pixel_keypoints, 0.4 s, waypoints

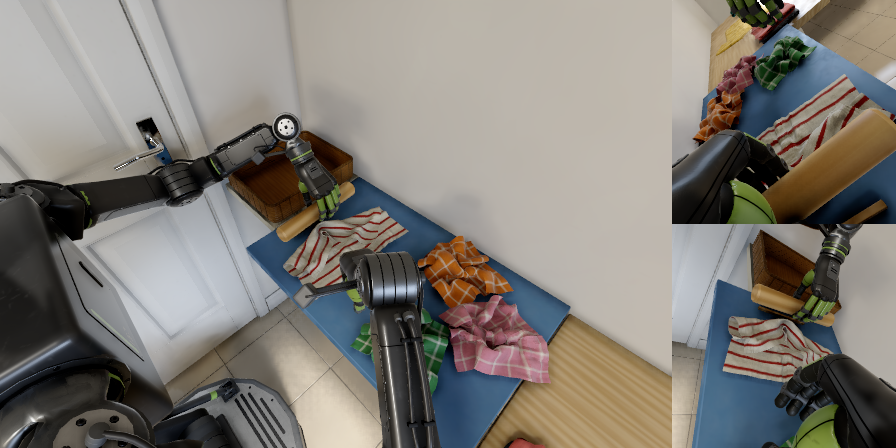R 34 132 612, 4 69 72, -21 -70 68, 34, tips 15 22 124, 21 71 125, 4 71 125, -13 72 122, -28 74 109. L -50 -33 868, 4 69 72, -66 -52 54, 35, tips 17 -20 124, 21 -70 126, 3 -70 125, -13 -70 121, -28 -67 110. Base. Camera 669, -4 -69 -72

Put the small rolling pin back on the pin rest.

R517544500521625497514585503t500499500i500501500m500501500r500500500l500499500 L466422545467470536476480546t500479495i500512497m500506498r500503500l500501500 B500500500
